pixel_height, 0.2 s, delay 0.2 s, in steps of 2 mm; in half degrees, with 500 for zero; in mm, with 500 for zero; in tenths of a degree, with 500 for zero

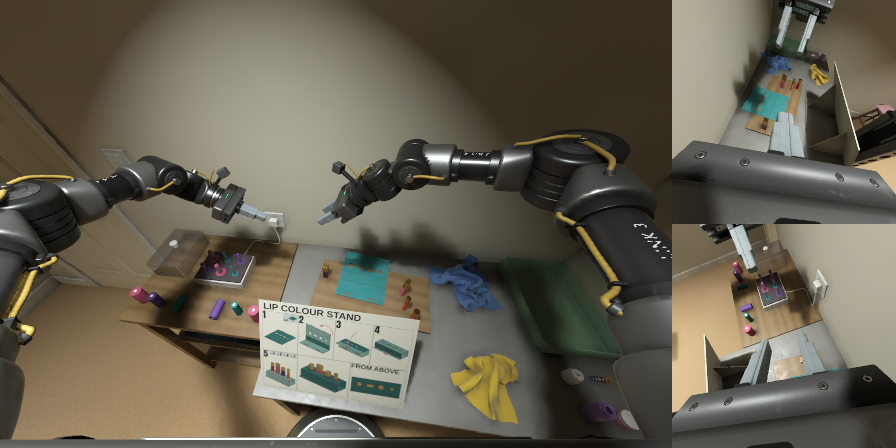R -33 454 479, -68 71 19, 27 0 96, 38. L -220 470 489, 88 46 -9, -11 0 -99, 0. Base. Camera 1644, 0 72 70, 100 0 0

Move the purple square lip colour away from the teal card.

R324223576500500500500 L264224568500500500500 B500500500
